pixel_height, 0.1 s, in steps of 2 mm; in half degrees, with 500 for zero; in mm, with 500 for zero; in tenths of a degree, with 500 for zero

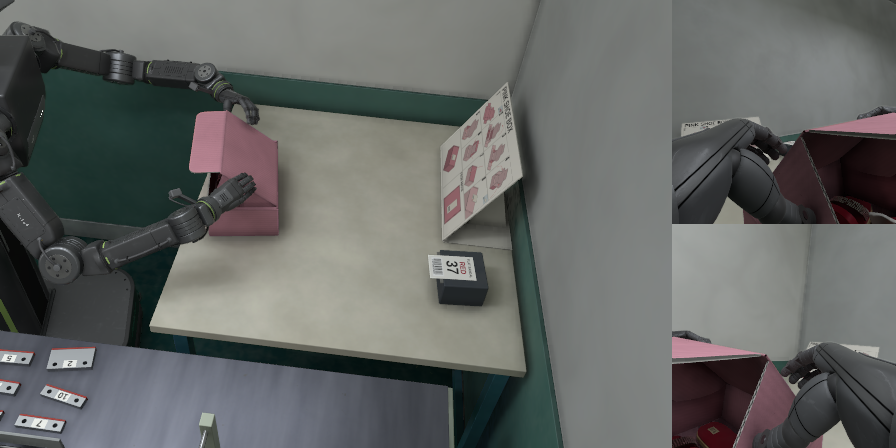R -196 1076 1179, 11 58 81, 76 -57 30, 65, tips 13 1 104, 18 78 105, 3 78 105, -10 78 103, -23 79 90. L -211 1076 1439, 20 58 -79, -80 57 21, 64, tips 13 -1 104, 17 -77 105, 4 -77 105, -11 -78 102, -23 -79 90. Base. Camera 2045, 4 71 70, 100 -6 0

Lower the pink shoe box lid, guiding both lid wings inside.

R237184493500500500505t501496500i500501500m500502500r500502500l500502499 L238123485507505509501t500500501i500500500m500500500r500500500l499500500 B500500500
